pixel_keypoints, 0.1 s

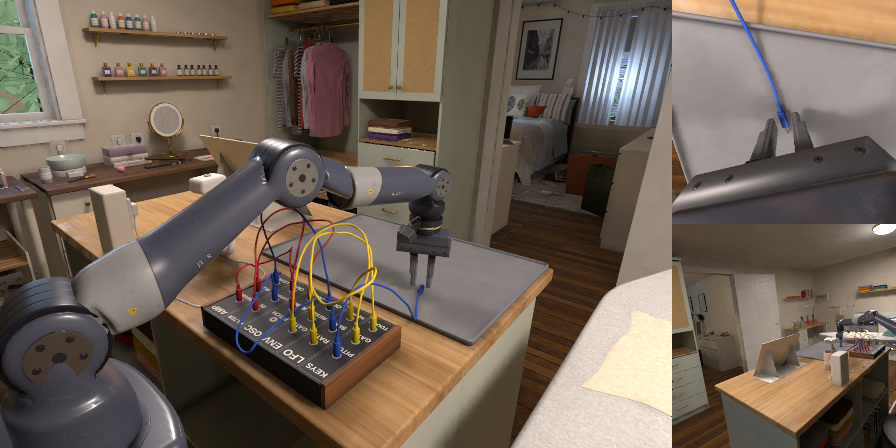R 190 125 919, 0 94 35, -95 -11 30, 23. Base. Camera 470, -1 -94 -34

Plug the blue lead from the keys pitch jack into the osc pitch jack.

R587508503 B500500500
